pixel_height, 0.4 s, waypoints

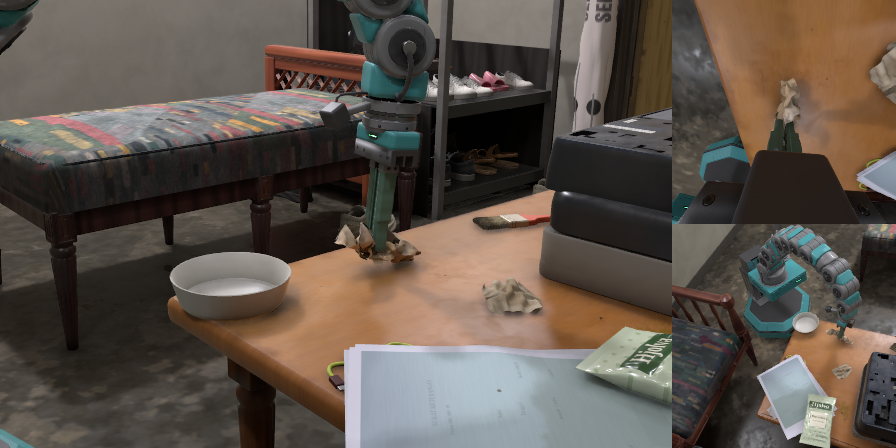R 51 314 922, -9 99 -5, 49 0 -87, 3. Camera 355, 0 31 95, 100 -1 0

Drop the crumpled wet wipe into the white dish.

R319209087517500470502
